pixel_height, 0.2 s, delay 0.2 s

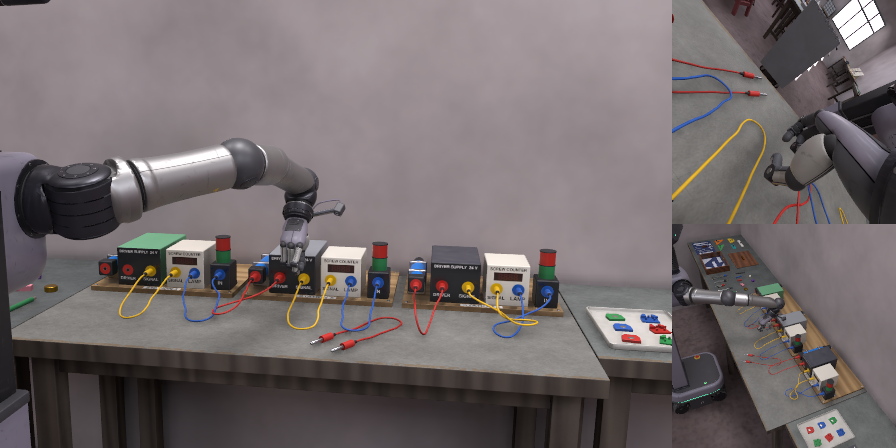R -74 375 1391, 0 100 0, -18 0 -98, 12, tips 14 22 90, 14 57 92, 5 36 62, -9 34 56. Base. Camera 469, 0 19 98, 100 -1 0

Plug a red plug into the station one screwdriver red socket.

R311281092500607500501t500500500i500499500m500500500r500500500 B500500500
